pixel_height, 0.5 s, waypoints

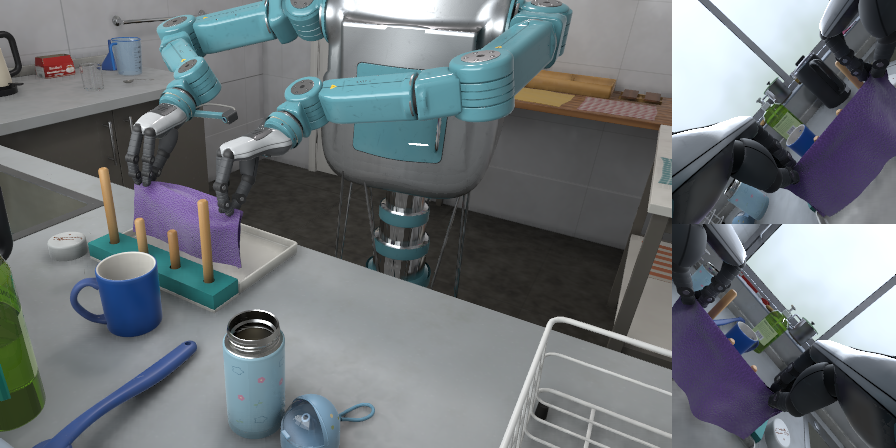R -312 343 839, -22 90 -37, -30 -43 -85, 0, tips 16 35 125, 22 50 126, 5 50 126. L -154 347 745, -22 90 -37, 60 43 68, 0, tips 15 -35 125, 21 -49 125, 5 -51 126. Base. Camera 479, 2 45 89, 100 -4 0

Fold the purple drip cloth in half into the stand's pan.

R165195084482501510501t503530487i497481491m500491495 L244222083482500511500t503470487i498519491m500509495
